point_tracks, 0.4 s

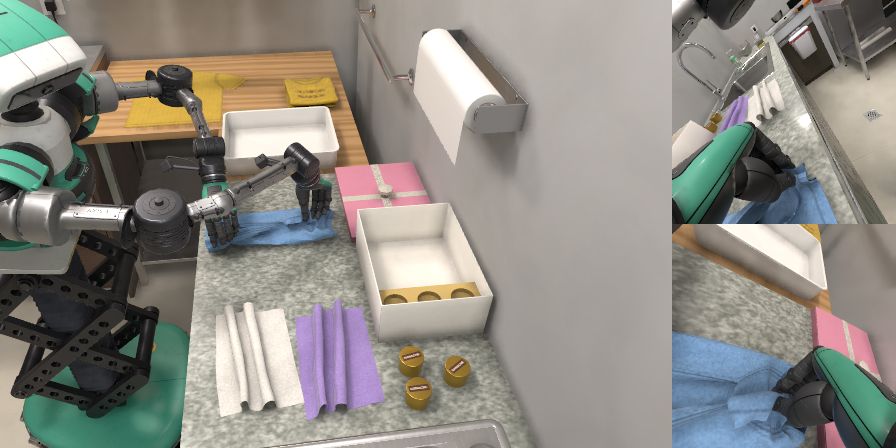R -73 -26 1348, -4 86 51, 24 -49 84, 0, tips 16 38 125, 22 52 126, 4 47 125, -12 47 122, -28 49 110. L -287 39 1276, 2 85 52, -24 -50 83, 0, tips 15 -39 125, 21 -52 126, 3 -50 125, -13 -47 121, -28 -49 110. Base. Camera 890, 0 -77 -64
0: (307.1, 169.8, 1.287)
1: (305.3, 214.7, 1.340)
2: (307.5, 211.0, 1.357)
3: (0.016, 0.038, 0.125)
4: (0.022, 0.052, 0.126)
5: (0.004, 0.047, 0.125)
6: (-0.012, 0.047, 0.122)
7: (-0.028, 0.049, 0.110)
10: (208.4, 195.2, 1.214)
11: (215.4, 237.1, 1.284)
12: (215.9, 241.4, 1.268)
13: (0.015, -0.039, 0.125)
14: (0.021, -0.052, 0.126)
15: (0.003, -0.050, 0.125)
16: (-0.013, -0.047, 0.121)
17: (-0.028, -0.049, 0.110)
base: (0.000, 0.000, 0.000)

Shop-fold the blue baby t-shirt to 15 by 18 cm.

0: (307.1, 169.8, 1.287)
1: (305.3, 214.7, 1.339)
2: (307.5, 211.0, 1.356)
3: (0.022, 0.083, 0.097)
4: (0.017, 0.024, 0.111)
5: (0.006, 0.034, 0.117)
10: (208.2, 193.3, 1.220)
11: (214.9, 235.8, 1.288)
12: (215.0, 240.1, 1.271)
13: (0.022, -0.084, 0.097)
14: (0.018, -0.024, 0.112)
15: (0.005, -0.037, 0.118)
17: (-0.028, -0.050, 0.110)
